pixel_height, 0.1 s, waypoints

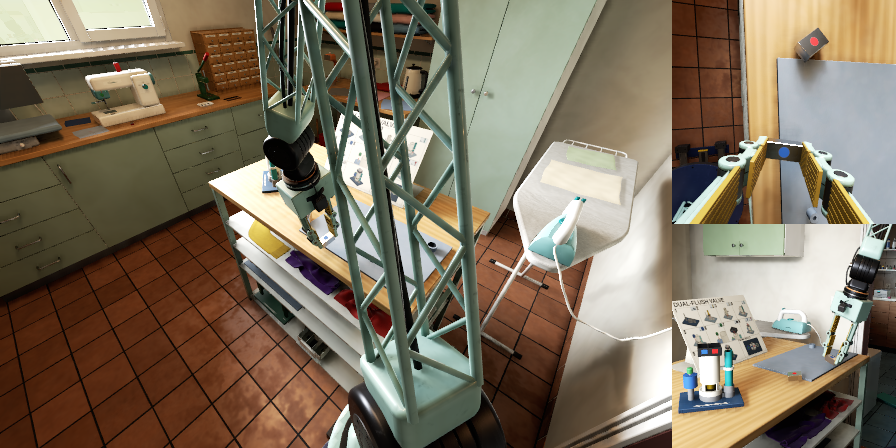R -34 567 632, 19 96 21, 76 -28 59, 47. Camera 642, 0 64 77, 100 0 0

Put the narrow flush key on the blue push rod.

R319213137500500499490
